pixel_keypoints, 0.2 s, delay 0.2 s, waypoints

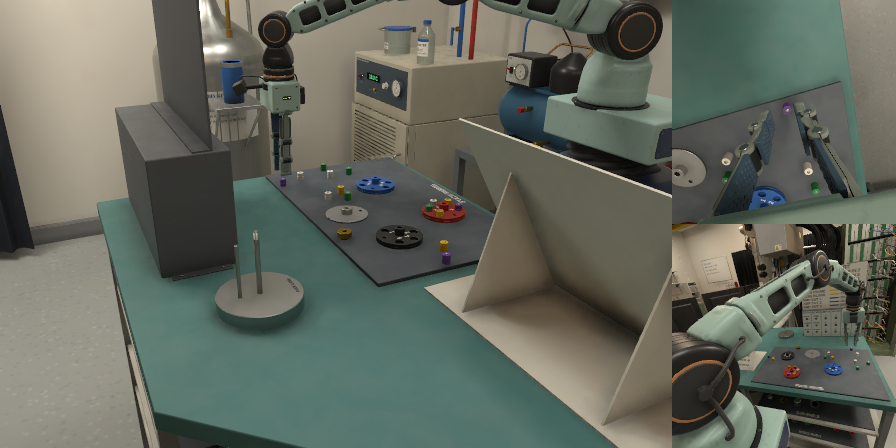R -117 -133 1296, 0 91 41, -39 -38 84, 29. Base. Camera 470, 0 -91 -41

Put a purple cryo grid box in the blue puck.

R444344511447426518443420504 B500501500
